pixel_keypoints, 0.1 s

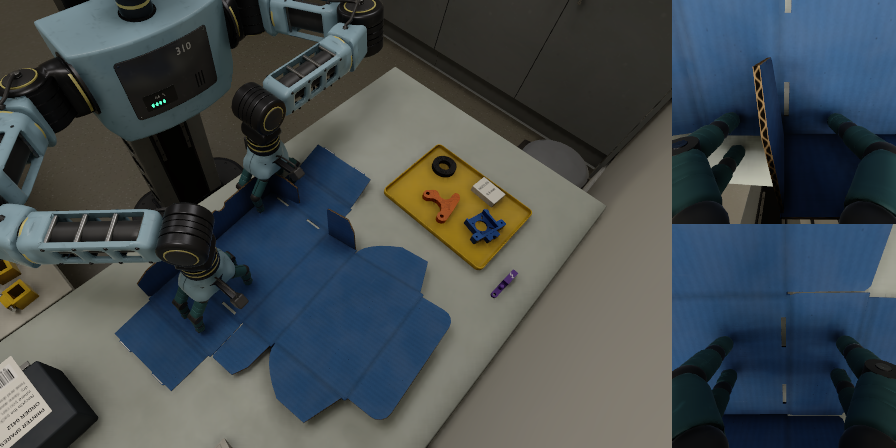R -211 127 742, -6 51 86, -63 65 -43, 97, tips 19 -56 132, 19 58 132, -19 57 132, -19 -58 132. L -138 -76 878, -5 52 85, -63 65 -43, 81, tips 18 48 131, 19 -49 130, -19 -48 131, -19 49 131. Base. Camera 739, 6 -51 -86

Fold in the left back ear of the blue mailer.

R349540433392560438341617448t500510499i500491499m500491499r500509499 L430394510418471510451428509t500501500i500501502m500500500r500499500 B500500500
